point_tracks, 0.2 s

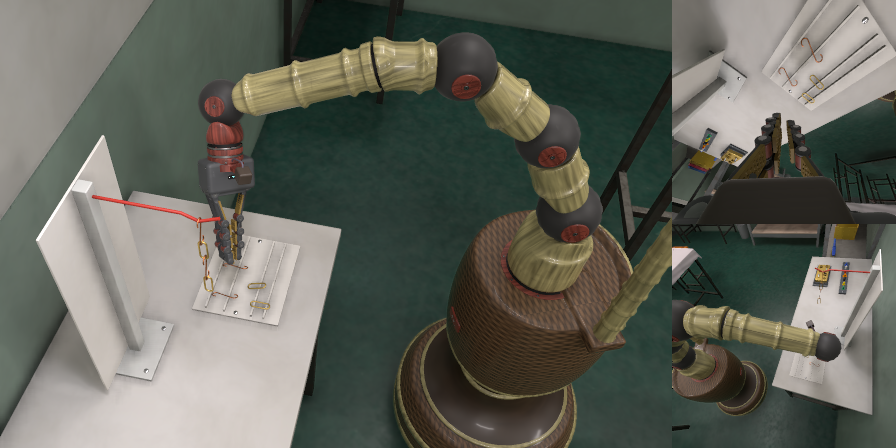R -198 50 1219, 0 94 33, 84 -18 51, 8. Base. Camera 1138, 6 -64 -76
0: (226.6, 188.6, 1.179)
1: (223.4, 251.2, 1.212)
2: (237.2, 248.1, 1.226)
base: (0.000, 0.000, 0.000)

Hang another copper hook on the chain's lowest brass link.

0: (228.2, 191.3, 1.193)
1: (225.7, 250.4, 1.239)
2: (238.6, 245.7, 1.256)
